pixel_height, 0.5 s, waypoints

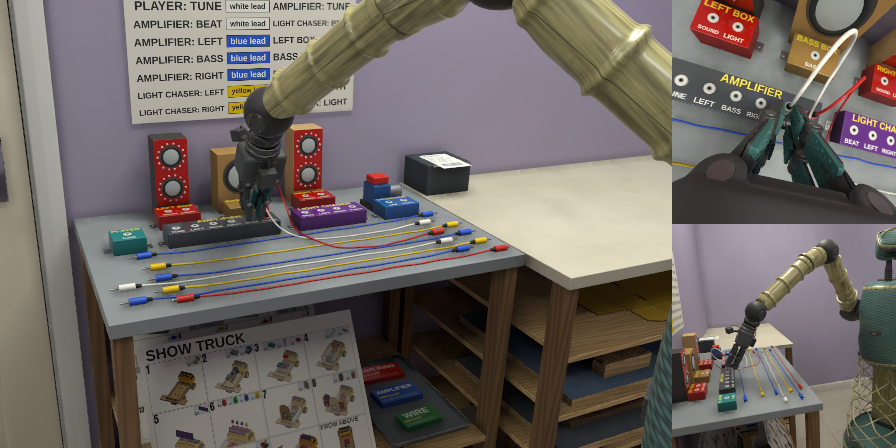R -149 437 1295, -18 88 45, 91 -2 42, 11. Base. Camera 503, 1 34 94, 100 -3 0

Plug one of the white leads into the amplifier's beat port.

R252213048500500500489
